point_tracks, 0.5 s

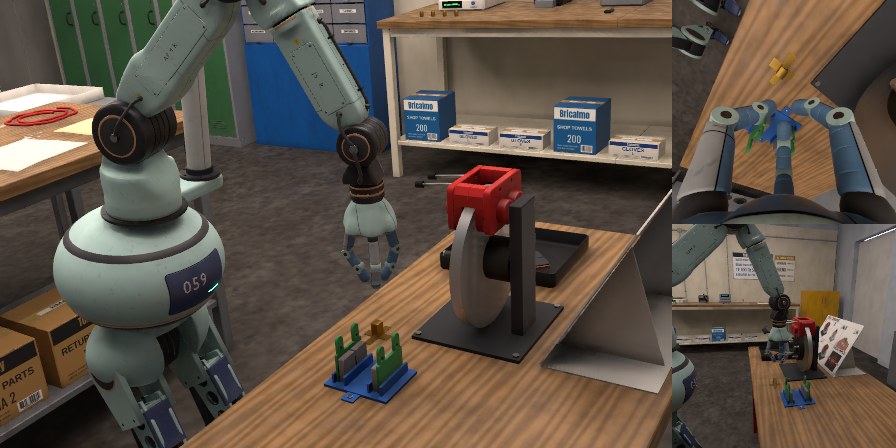R 70 93 1452, 10 92 37, 89 9 -46, 22, tips 0 -19 146, 16 9 147, -17 9 147. Base. Camera 749, -10 -93 -36
0: (368.1, 212.9, 1.407)
1: (363.4, 273.7, 1.461)
2: (384.5, 276.3, 1.442)
3: (0.000, -0.019, 0.146)
4: (0.016, 0.009, 0.147)
5: (-0.017, 0.009, 0.147)
base: (0.000, 0.000, 0.000)

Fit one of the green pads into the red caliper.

0: (369.2, 238.7, 1.294)
1: (364.2, 303.3, 1.348)
2: (386.1, 307.8, 1.326)
4: (0.016, 0.010, 0.147)
